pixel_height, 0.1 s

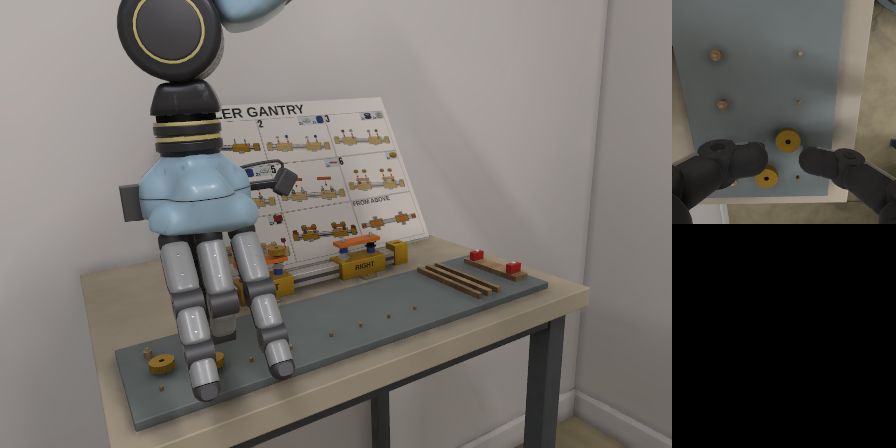R -135 219 447, 0 100 -1, 44 -1 -90, 23, tips 0 -25 158, 30 122 159, 0 22 160, -30 125 157. Camera 272, -1 26 97, 100 5 0

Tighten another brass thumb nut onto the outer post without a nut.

R210338043500493500499t500500500i500503497m500500500r500500500
